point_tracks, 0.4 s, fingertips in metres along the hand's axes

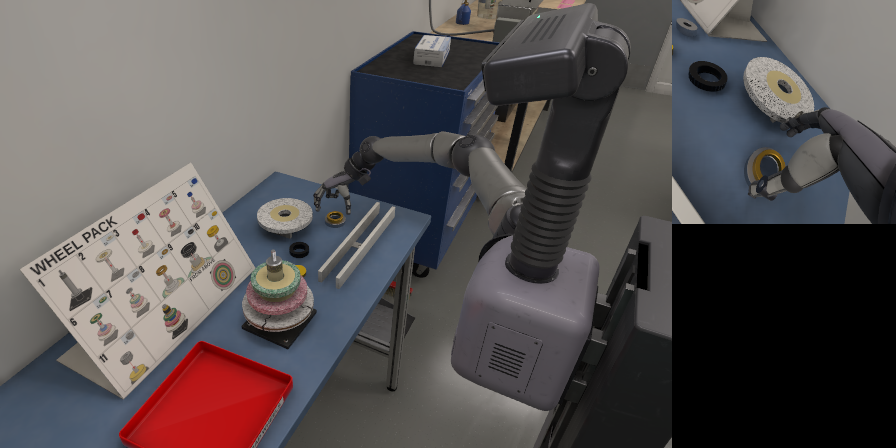R -8 -42 1339, -4 90 43, -97 -14 20, 72, tips 12 -3 104, 20 81 105, 5 83 105, -9 34 55. Base. Camera 806, 0 -81 -59
0: (333.9, 166.5, 1.287)
1: (348.4, 210.1, 1.330)
2: (316.0, 205.6, 1.348)
3 thumb: (0.012, -0.003, 0.104)
4 index: (0.020, 0.081, 0.105)
5 middle: (0.005, 0.083, 0.105)
6 ring: (-0.009, 0.034, 0.055)
base: (0.000, 0.000, 0.000)

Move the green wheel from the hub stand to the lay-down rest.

0: (316.8, 168.0, 1.193)
1: (334.8, 215.3, 1.228)
2: (299.3, 213.2, 1.240)
3 thumb: (0.013, -0.003, 0.104)
5 middle: (0.005, 0.081, 0.105)
